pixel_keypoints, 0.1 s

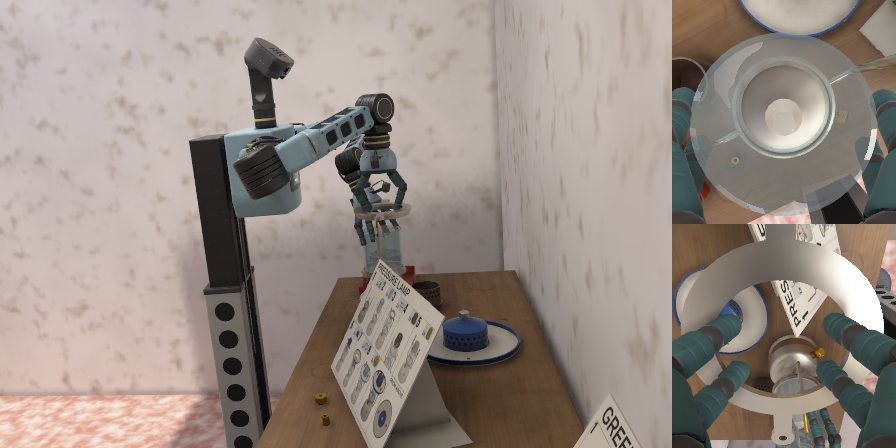R 105 -41 1378, 9 97 22, -99 6 16, 51, tips 18 -35 131, 19 32 131, -19 31 131, -19 -33 131. L 123 27 1691, 38 93 -2, -60 22 -77, 111, tips 19 63 132, 19 -64 132, -19 -62 132, -19 61 132. Base. Camera 1414, -9 -97 -21

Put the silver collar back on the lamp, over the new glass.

R540394500573470496516474503t506466494i500548489m500548489r500454489 L526448499530514501554500497t500499500i500501500m500501500r500500500 B500500500
